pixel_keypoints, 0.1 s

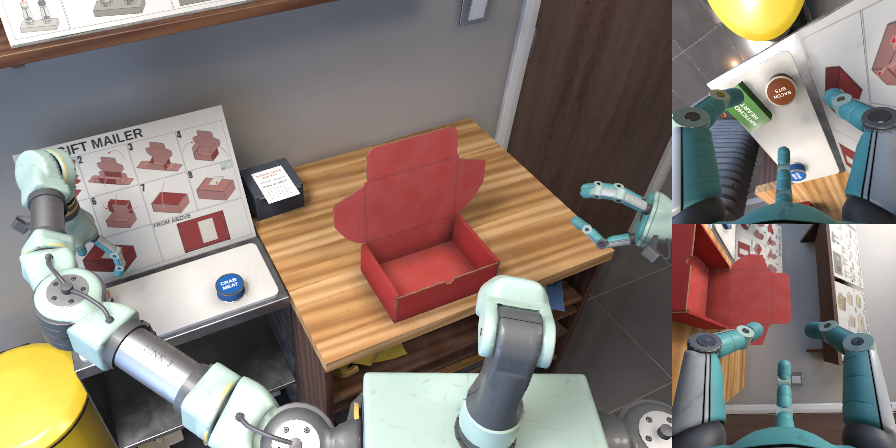R 432 -38 1052, -90 -30 32, 22 -94 -24, 56, tips 0 -36 146, 31 18 146, -32 19 146. L -476 88 1168, 1 72 69, -47 -61 64, 99, tips 0 58 147, 50 -29 147, -50 -29 146. Base. Camera 981, -1 -72 -69

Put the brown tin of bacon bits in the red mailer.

R822497500741495499754437500t500500500i500500500m500500500 L235510509249548506260606511t500494500i496502500m505503500 B500500500
